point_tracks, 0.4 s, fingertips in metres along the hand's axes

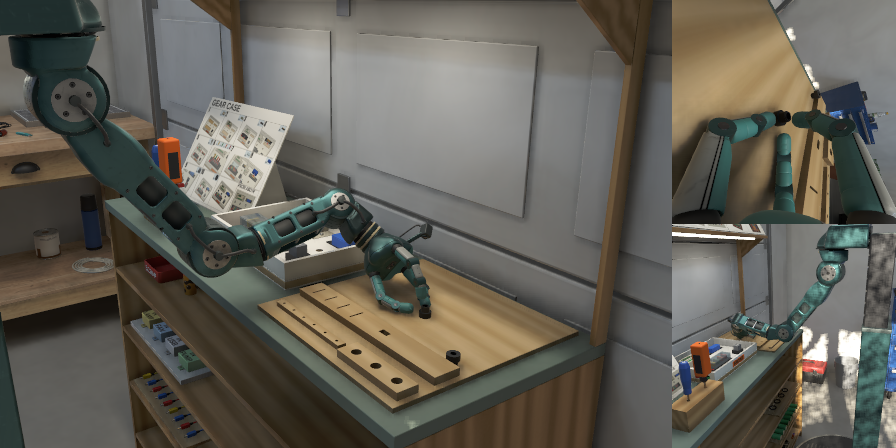R 144 136 1208, 42 64 -64, -68 -24 -69, 23, tips 0 -20 152, 17 10 152, -17 10 152. Base. Camera 1389, -1 -95 -32
0: (384.6, 254.0, 1.285)
1: (423.1, 301.2, 1.222)
2: (408.6, 297.2, 1.193)
3 thumb: (0.000, -0.020, 0.152)
4 index: (0.017, 0.010, 0.152)
5 middle: (-0.017, 0.010, 0.152)
base: (0.000, 0.000, 0.000)

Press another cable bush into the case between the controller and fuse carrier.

0: (382.9, 245.7, 1.286)
1: (422.9, 293.0, 1.227)
2: (404.9, 287.7, 1.190)
3 thumb: (0.000, -0.026, 0.152)
4 index: (0.022, 0.013, 0.152)
5 middle: (-0.023, 0.013, 0.153)
